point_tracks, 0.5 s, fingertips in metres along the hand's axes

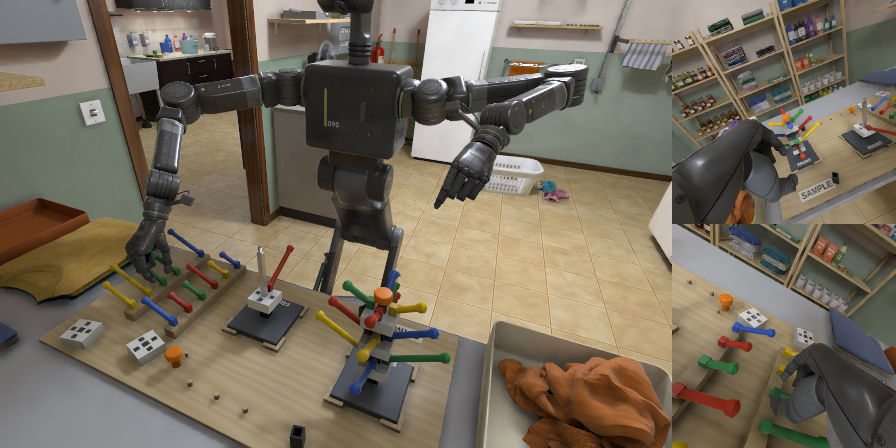R -442 124 907, 15 89 43, -46 45 -77, 15, tips 15 26 125, 15 68 125, 7 44 74, -10 40 66, -21 39 59. L 216 -48 751, -43 82 38, 38 -21 90, 18, tips 15 -24 124, 15 -69 125, 7 -43 74, -10 -40 66, -21 -39 59. Base. Camera 644, 2 -86 -50
0: (140.3, 230.2, 0.855)
1: (164.1, 268.8, 0.920)
2: (152.4, 276.5, 0.893)
3 thumb: (0.015, 0.026, 0.125)
4 index: (0.015, 0.068, 0.125)
5 middle: (0.007, 0.044, 0.074)
6 ring: (-0.010, 0.040, 0.066)
7 little: (-0.021, 0.039, 0.059)
10: (472.9, 147.8, 0.706)
11: (440.6, 198.4, 0.768)
12: (438.3, 201.2, 0.734)
13 thumb: (0.015, -0.024, 0.124)
14 index: (0.015, -0.069, 0.125)
15 middle: (0.007, -0.043, 0.074)
16 ring: (-0.010, -0.040, 0.066)
17 little: (-0.021, -0.039, 0.059)
base: (0.000, 0.000, 0.000)

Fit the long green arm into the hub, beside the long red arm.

0: (140.6, 230.6, 0.855)
1: (164.3, 269.1, 0.920)
2: (152.5, 276.9, 0.892)
10: (472.9, 147.8, 0.706)
11: (440.5, 198.3, 0.768)
12: (438.2, 201.1, 0.734)
13 thumb: (0.015, -0.023, 0.124)
14 index: (0.015, -0.070, 0.125)
17 little: (-0.021, -0.039, 0.060)
